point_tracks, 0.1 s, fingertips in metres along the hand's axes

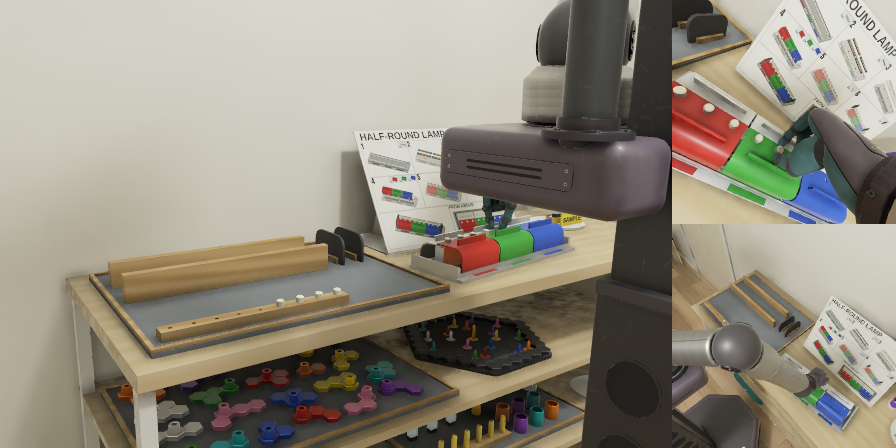R 352 0 1346, -3 98 22, -64 -19 75, 4, tips 15 33 124, 16 58 126, 6 44 65, -10 42 58, -22 41 52. Base. Camera 369, 1 -98 -22
0: (500.8, 168.4, 1.320)
1: (500.4, 224.1, 1.337)
2: (491.4, 222.0, 1.355)
3 thumb: (0.015, 0.033, 0.124)
4 index: (0.016, 0.058, 0.126)
5 middle: (0.006, 0.044, 0.065)
6 ring: (-0.010, 0.042, 0.058)
7 little: (-0.022, 0.041, 0.052)
base: (0.000, 0.000, 0.000)

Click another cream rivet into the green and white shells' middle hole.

0: (500.8, 168.8, 1.319)
1: (501.3, 224.7, 1.335)
2: (490.5, 222.2, 1.356)
3 thumb: (0.015, 0.029, 0.124)
4 index: (0.015, 0.062, 0.126)
5 middle: (0.006, 0.044, 0.066)
6 ring: (-0.010, 0.042, 0.057)
7 little: (-0.021, 0.040, 0.053)
